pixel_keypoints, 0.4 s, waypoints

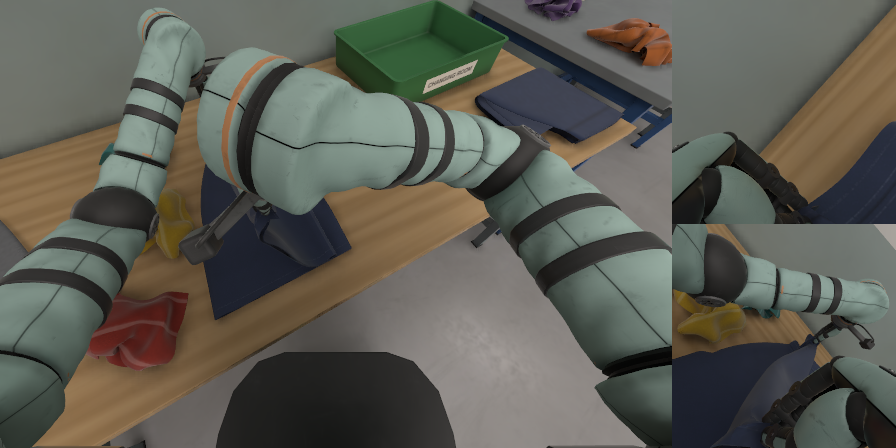R -97 -24 336, 0 50 87, -59 -70 40, 0, tips 14 35 103, 19 45 106, 5 42 106. L -291 -278 602, 2 49 87, 48 76 -44, 0, tips 12 -25 105, 18 -38 104, 3 -38 105. Base. Head 0 48. Camera 479, 0 -50 -87

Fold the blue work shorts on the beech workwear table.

R368420572410516549402498552t502523489i497482491m499491495 L345252508377332514376326508t504470488i497517491m502508495 B500500500 E500500
